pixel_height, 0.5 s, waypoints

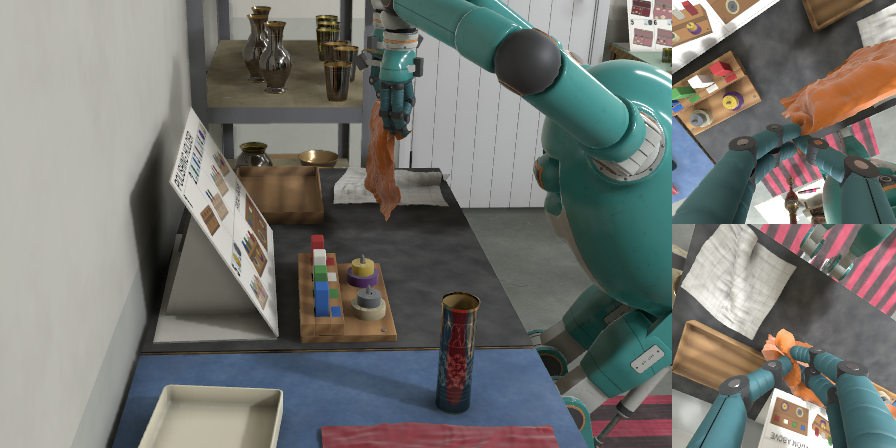R 105 413 1638, 0 100 -1, 58 -1 -81, 0, tips 0 2 143, 12 14 144, -12 13 148. L 115 414 1435, 1 100 1, 45 -1 89, 0, tips 0 20 143, 12 9 142, -12 7 143. Base. Camera 661, 1 38 92, 100 -1 0

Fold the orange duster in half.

R374092264502502501500t500521485i500486495m500473487 L387122263498501500500t500481492i500509494m500511493
